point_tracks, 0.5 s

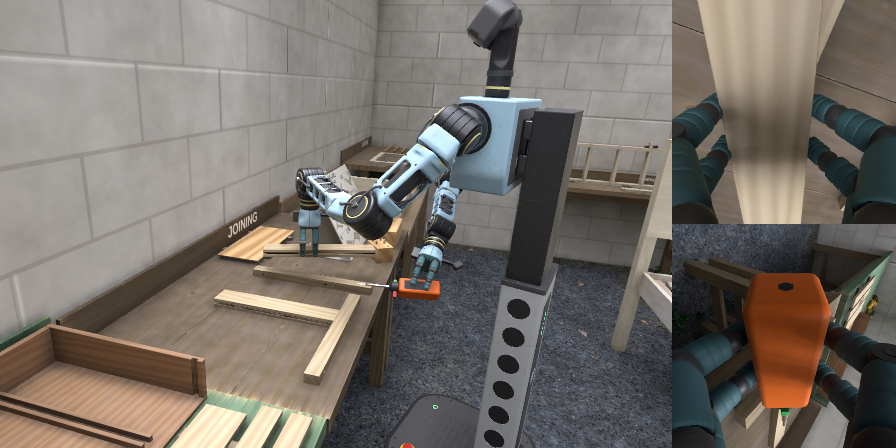R 225 176 1189, -40 73 -55, -2 -61 -80, 34, tips 19 -24 129, 19 26 131, -19 26 130, -19 -25 130. L -83 80 1341, -4 96 29, 6 29 -96, 52, tips 19 22 128, 19 -46 133, -19 -46 132, -19 22 129. Base. Camera 1376, 4 -95 -31
0: (430.5, 253.6, 1.255)
1: (416.7, 292.7, 1.211)
2: (419.3, 282.9, 1.168)
3: (0.019, -0.024, 0.129)
4: (0.019, 0.026, 0.131)
5: (-0.019, 0.026, 0.130)
6: (-0.019, -0.025, 0.130)
10: (308.7, 211.3, 1.306)
11: (307.8, 253.5, 1.306)
12: (307.9, 245.3, 1.375)
13: (0.019, 0.022, 0.128)
14: (0.019, -0.046, 0.133)
15: (-0.019, -0.046, 0.132)
16: (-0.019, 0.022, 0.129)
base: (0.000, 0.000, 0.000)

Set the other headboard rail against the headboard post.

0: (430.6, 253.4, 1.255)
1: (417.1, 291.1, 1.205)
2: (419.0, 283.9, 1.174)
3: (0.019, 0.014, 0.108)
4: (0.019, -0.029, 0.086)
5: (-0.019, -0.028, 0.086)
6: (-0.020, 0.029, 0.086)
10: (294.3, 220.5, 1.219)
11: (299.2, 264.3, 1.228)
12: (289.4, 258.3, 1.274)
13: (0.018, -0.012, 0.110)
14: (0.019, 0.021, 0.105)
15: (-0.019, 0.021, 0.103)
16: (-0.019, -0.028, 0.091)
